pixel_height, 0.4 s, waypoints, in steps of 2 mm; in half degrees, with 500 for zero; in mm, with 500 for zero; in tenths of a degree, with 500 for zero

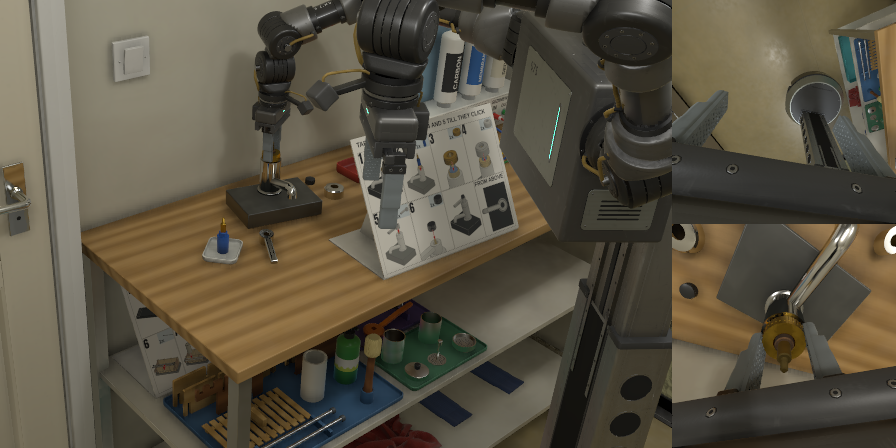R -78 931 1941, 0 100 0, -28 0 -96, 40. L 91 519 989, 0 100 0, -12 0 99, 110. Base. Camera 1890, 4 50 87, 100 -8 0

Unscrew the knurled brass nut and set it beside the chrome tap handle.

R270151480500397500461 L378192686 B500500500
